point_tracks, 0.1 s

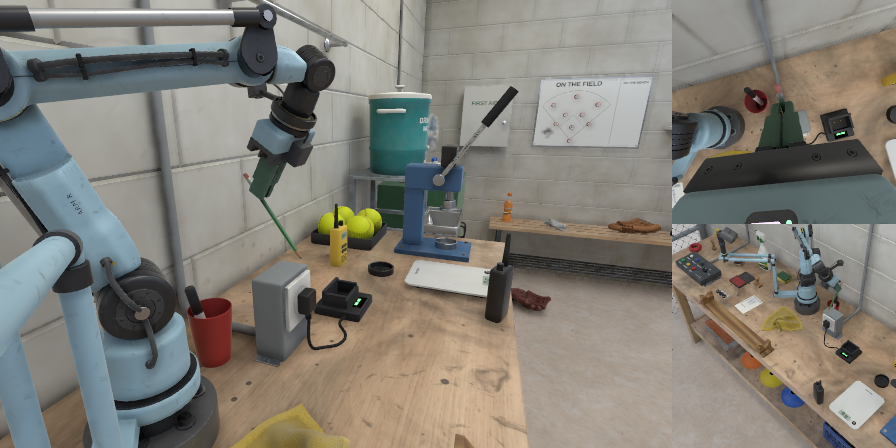R -126 -61 622, -44 73 53, 47 -31 82, 6. Camera 412, 0 -96 -28
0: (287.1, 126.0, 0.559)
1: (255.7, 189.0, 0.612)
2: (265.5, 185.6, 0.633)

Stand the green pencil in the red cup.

0: (262.9, 139.8, 0.543)
1: (224.9, 192.6, 0.604)
2: (234.9, 191.4, 0.619)
